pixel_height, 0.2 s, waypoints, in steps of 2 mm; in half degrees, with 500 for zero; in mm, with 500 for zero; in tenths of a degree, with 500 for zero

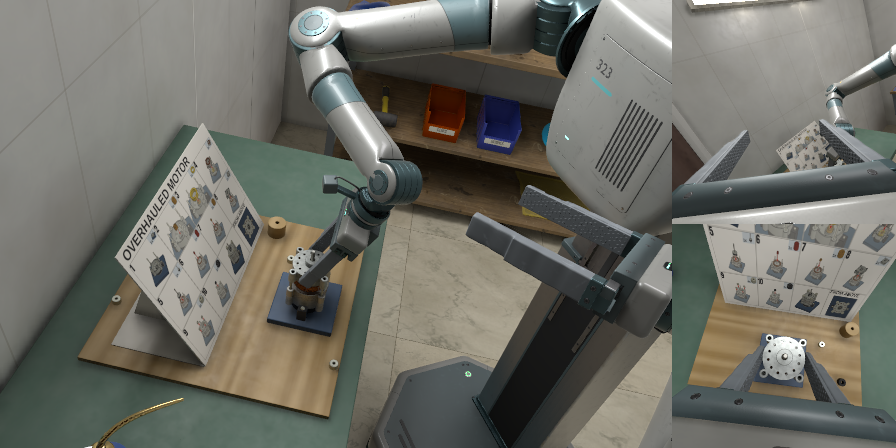R 63 829 770, -43 90 8, 18 0 98, 72. L 233 392 462, -76 7 65, 64 27 72, 128. Base. Camera 1783, 9 68 73, 99 -13 0

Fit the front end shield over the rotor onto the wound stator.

R311266474500500500490 L509212695500500500500 B500500500
